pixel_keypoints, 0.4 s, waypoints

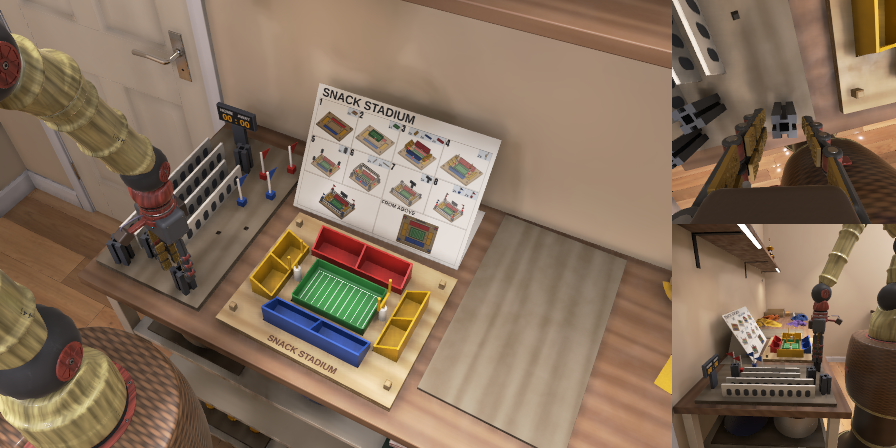R -321 85 1232, 2 65 76, 75 49 -44, 48. Base. Camera 1085, -1 -65 -76

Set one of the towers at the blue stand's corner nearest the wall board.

R332511507334553507355578507
